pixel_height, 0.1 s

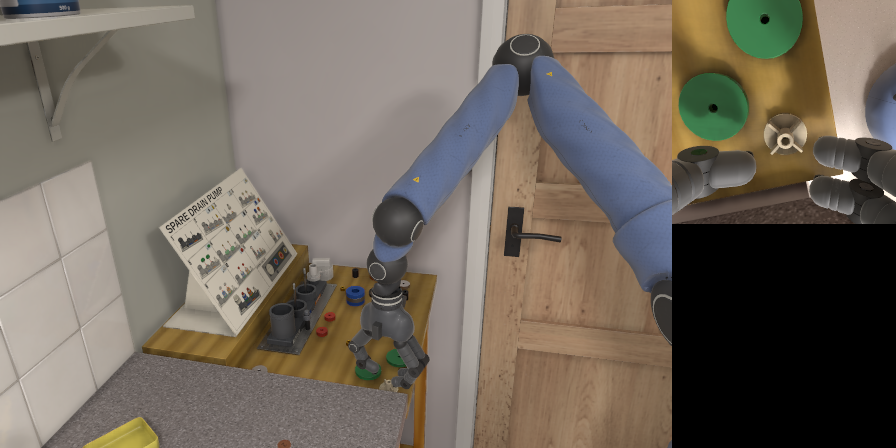R 74 754 917, -1 100 -1, 85 0 -53, 38, tips 0 -31 158, 15 29 160, -15 30 160. Base. Camera 795, -2 40 92, 100 4 0

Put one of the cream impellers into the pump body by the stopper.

R386381026499499499490t500505500i500495500m500495500 B500500500
